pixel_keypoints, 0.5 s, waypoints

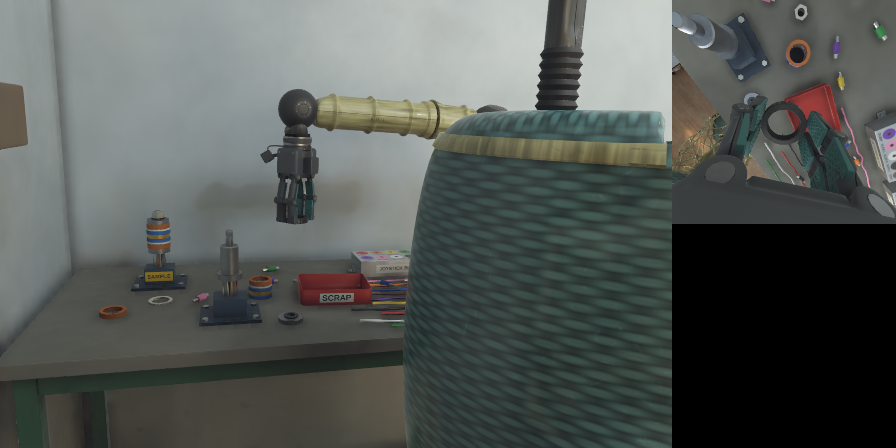R -91 -24 1180, -4 98 20, 52 -15 84, 53. Base. Camera 433, 3 -98 -20

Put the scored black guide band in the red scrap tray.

R499434558490512561505505553 B500500500
